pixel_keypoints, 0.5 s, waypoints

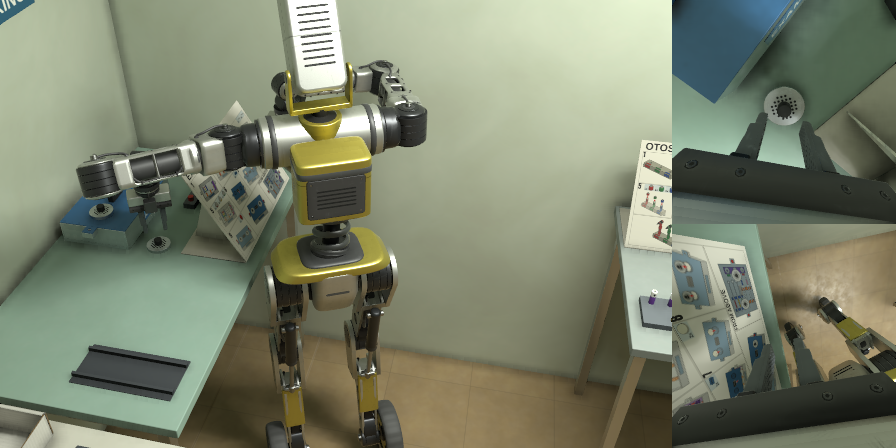R -132 -200 2050, 1 80 61, 98 10 -15, 26. L -500 7 2001, 1 79 61, 96 -18 22, 42. Base. Camera 2105, -1 -79 -61

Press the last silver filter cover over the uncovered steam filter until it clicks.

R450338500 L314465513 B500500500
